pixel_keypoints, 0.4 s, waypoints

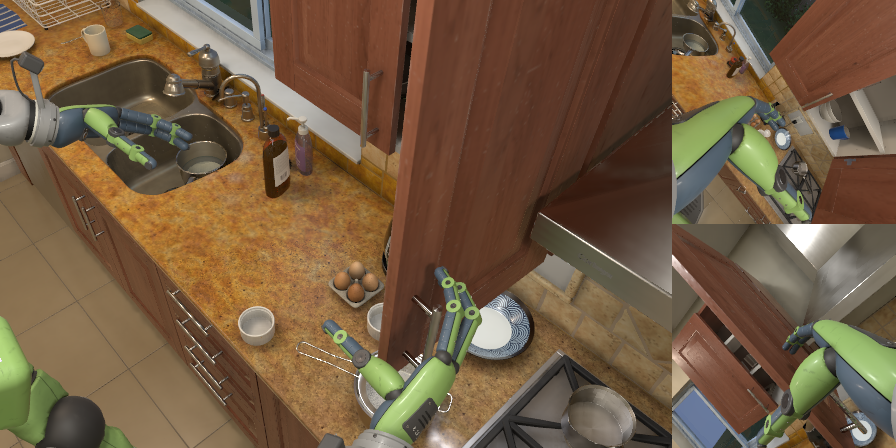R 57 91 690, -22 -66 72, 92 -39 -8, 118, tips 15 -28 141, 23 110 144, 6 110 144. L -243 -106 886, 91 40 6, -9 35 -93, 118, tips 15 27 141, 23 -110 144, 6 -110 144. Camera 2233, 1 -68 -73

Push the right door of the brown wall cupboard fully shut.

R547701563466607552572536545i500500500 L253338500
